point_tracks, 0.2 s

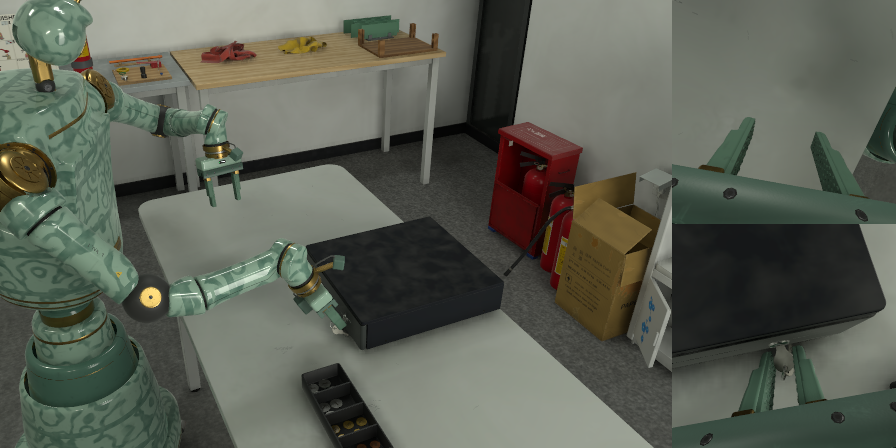R 3 217 1436, 51 69 52, 39 36 -85, 20. L -296 -68 1709, 10 93 36, -84 27 -47, 60. Base. Camera 1713, 0 -86 -51
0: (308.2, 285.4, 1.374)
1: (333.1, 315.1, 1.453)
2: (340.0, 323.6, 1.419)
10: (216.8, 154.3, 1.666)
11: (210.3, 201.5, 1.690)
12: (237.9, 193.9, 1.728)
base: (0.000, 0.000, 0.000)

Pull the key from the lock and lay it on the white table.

0: (308.1, 285.5, 1.374)
1: (333.3, 315.8, 1.451)
2: (339.3, 323.1, 1.422)
10: (216.7, 154.3, 1.666)
11: (210.3, 201.5, 1.690)
12: (237.8, 193.8, 1.728)
